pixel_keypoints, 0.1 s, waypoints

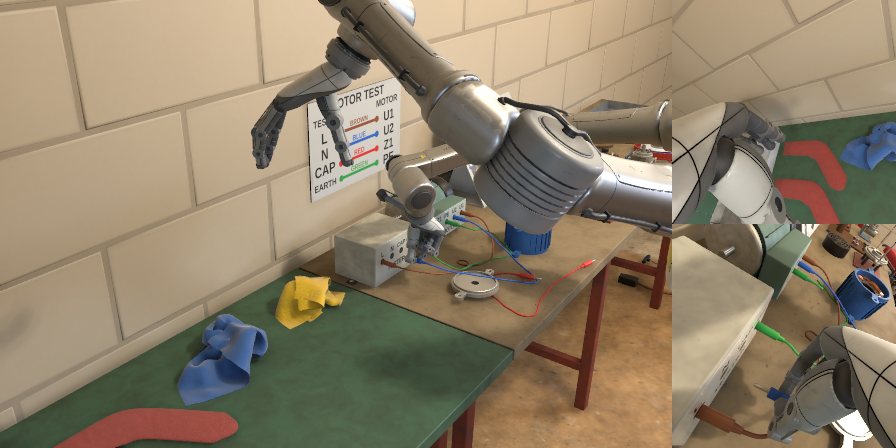R 194 92 1654, -19 92 34, 66 -14 74, 0, tips 18 42 121, 19 62 122, 7 48 67, -11 47 60. L -44 -101 1012, 2 91 41, 100 1 -7, 104, tips 9 10 133, 25 -112 135, 6 -113 135, -11 -113 131. Camera 833, -2 -91 -41

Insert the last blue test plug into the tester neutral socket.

R584489511568557508572556508t504531483i506471479m500500500r500500500 L466276501
